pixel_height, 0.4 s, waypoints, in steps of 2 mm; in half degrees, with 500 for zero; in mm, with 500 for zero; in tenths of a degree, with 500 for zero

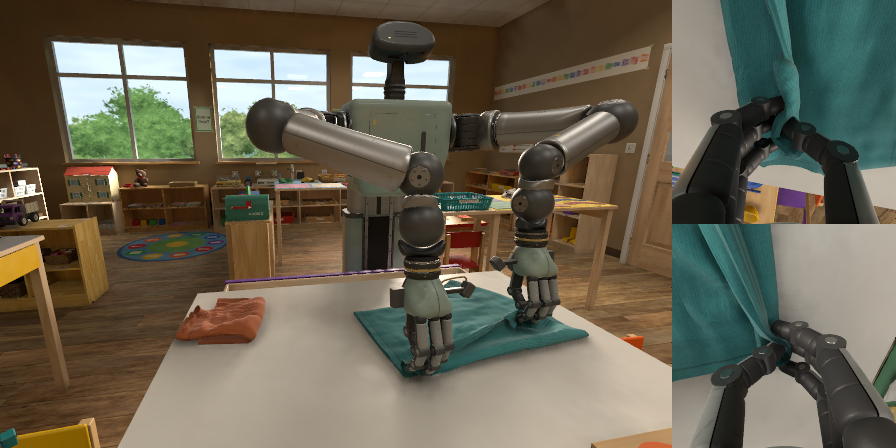R 149 353 486, 4 99 -16, 30 -16 -94, 2, tips 0 -7 144, 23 -3 145, 0 12 148, -23 -1 144. L 406 343 627, 3 99 -12, -21 13 97, 2, tips 0 7 143, 23 -4 145, 0 -13 147, -23 -3 144. Base. Camera 1167, 0 23 97, 100 0 0

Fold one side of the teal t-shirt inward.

R425363406500500500498t500512494i500496498m500487496r500499500 L531316411500500500498t500493497i500502499m500510496r500501499
